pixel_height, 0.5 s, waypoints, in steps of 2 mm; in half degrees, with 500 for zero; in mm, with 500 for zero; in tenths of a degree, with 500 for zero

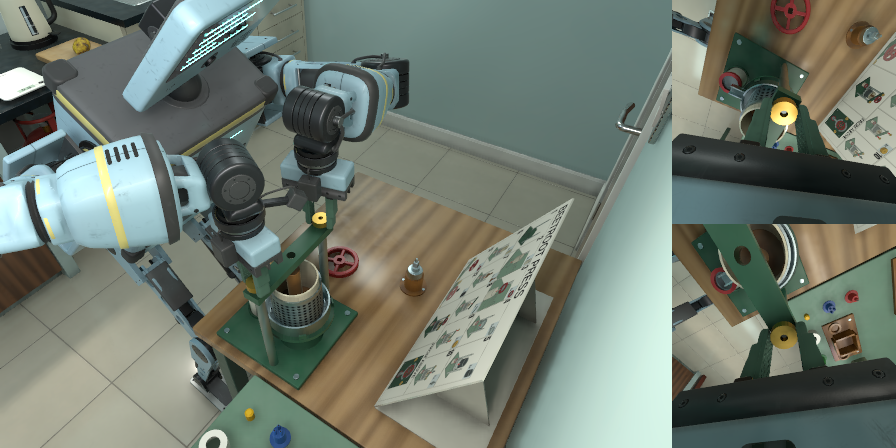R -140 561 457, 0 100 -1, 67 -1 -74, 29. L -42 561 597, 0 100 0, 94 0 -35, 28. Base. Camera 1578, -2 69 72, 100 3 0

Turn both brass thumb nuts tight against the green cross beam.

R254280508500493500512 L320217508500494500513 B500500500
